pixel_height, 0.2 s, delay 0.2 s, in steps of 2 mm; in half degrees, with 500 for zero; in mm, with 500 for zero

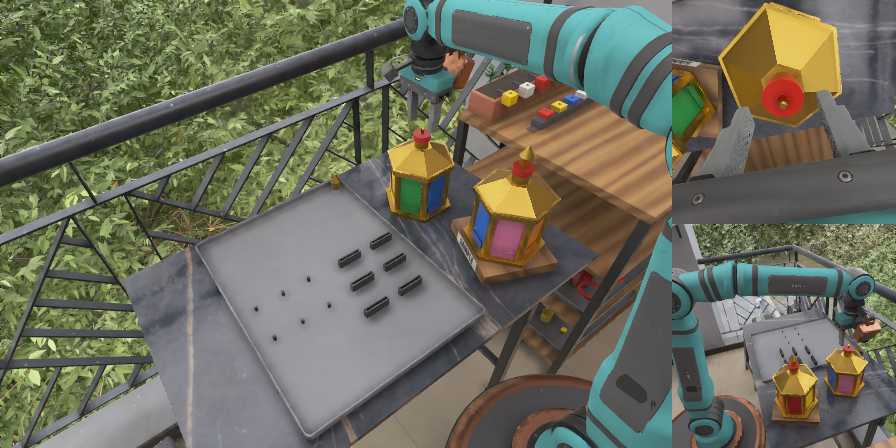R 154 518 829, 0 100 1, -55 -1 83, 56. Camera 1479, -5 71 71, 100 8 0

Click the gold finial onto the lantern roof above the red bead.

R398113486500500500494
